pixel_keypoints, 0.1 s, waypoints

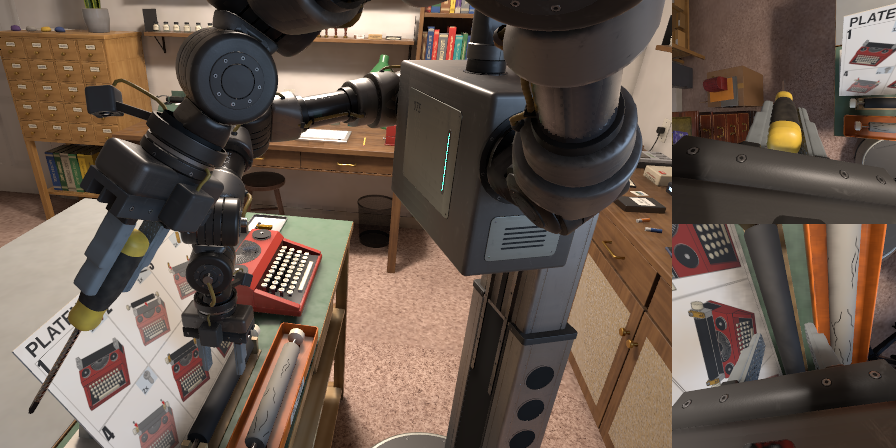R -201 252 822, -1 90 44, 99 8 -13, 51. L -205 48 412, -54 84 12, 32 7 95, 29. Base. Camera 1472, 2 -90 -44

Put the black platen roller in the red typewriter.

R382653514370729512407736511 L338405501282575471265576537 B500500500
